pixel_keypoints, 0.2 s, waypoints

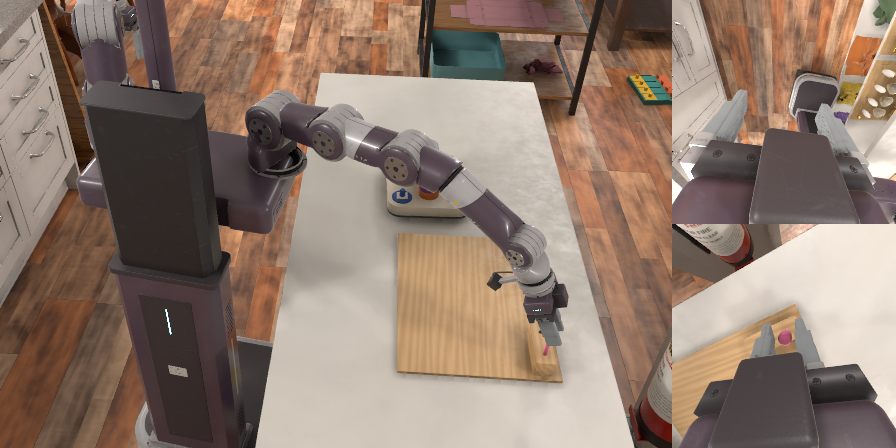R 434 217 1466, 39 79 48, -33 60 -72, 30. L -577 -467 1988, -1 77 64, 98 15 -16, 94. Base. Camera 1219, 1 -76 -64

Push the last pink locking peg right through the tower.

R701593500717652495715668505 L279178500307245500268238500 B500500500
